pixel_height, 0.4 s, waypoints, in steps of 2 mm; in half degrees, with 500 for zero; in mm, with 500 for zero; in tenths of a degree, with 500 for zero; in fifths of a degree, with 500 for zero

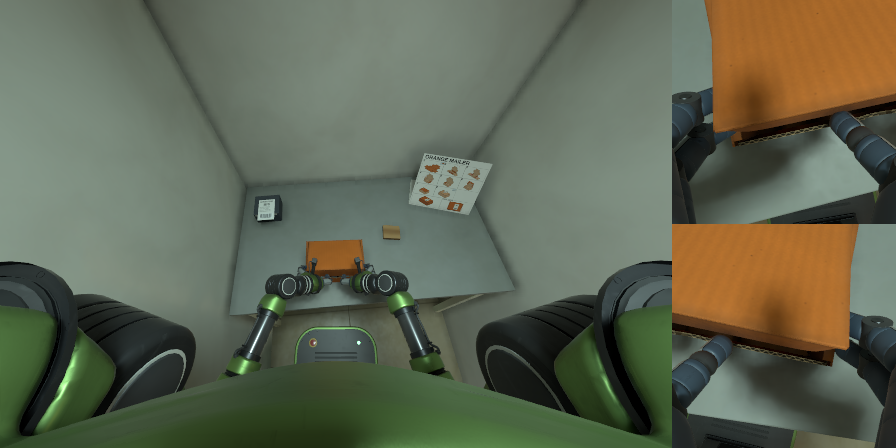R 77 863 275, -11 84 53, 94 -8 32, 75, tips 0 -47 146, 12 44 146, -12 46 147. L -78 865 272, 7 85 53, 97 8 -25, 70, tips 0 43 145, 12 -47 146, -12 -41 147. Base. Head 0 60. Camera 1744, 0 87 50, 100 0 0

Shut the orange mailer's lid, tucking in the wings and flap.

R358270466500500500497t500500500i500495500m500500500 L315273439500500500498t500500500i500504500m500501500 B500499500
